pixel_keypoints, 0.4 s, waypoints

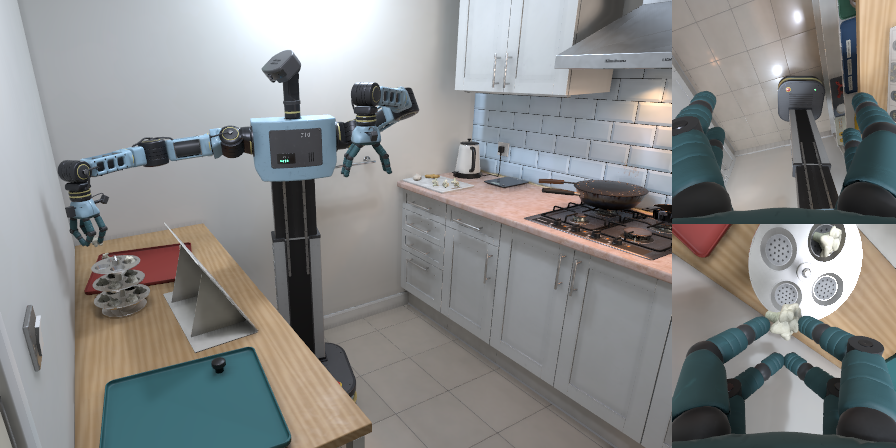R -768 52 1424, 3 94 33, 92 10 -38, 22, tips 18 -19 131, 19 19 131, -19 7 128, -19 -7 128. L 92 -163 1376, 3 94 33, -98 9 -18, 112, tips 19 66 131, 19 -66 131, -19 -66 131, -19 66 131. Base. Camera 760, -3 -94 -33

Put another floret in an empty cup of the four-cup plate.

R248483507255536507259538507t500506498i500490497m500498499r500502499 L529358500508420500550416500
